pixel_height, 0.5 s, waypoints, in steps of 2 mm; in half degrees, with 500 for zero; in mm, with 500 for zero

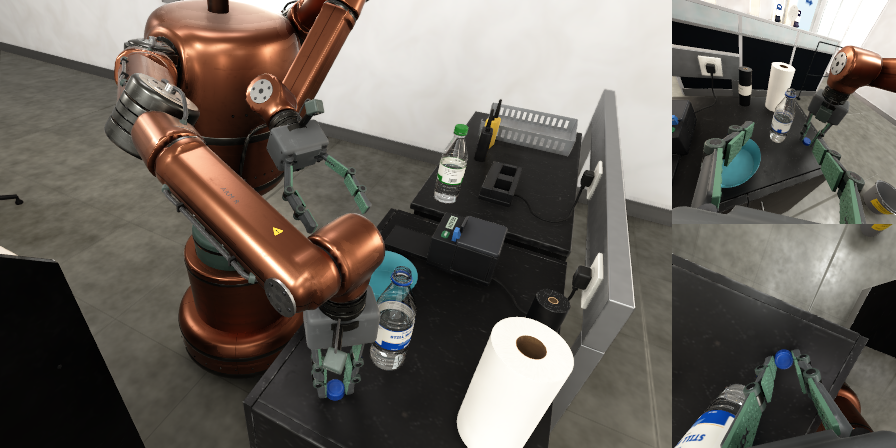R 24 581 376, 0 100 0, -99 0 -17, 30. L 20 405 585, 50 47 -73, -83 0 -56, 100. Camera 1423, 3 59 81, 100 -4 0

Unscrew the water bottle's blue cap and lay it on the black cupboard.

R335381421500500500513 L336212509
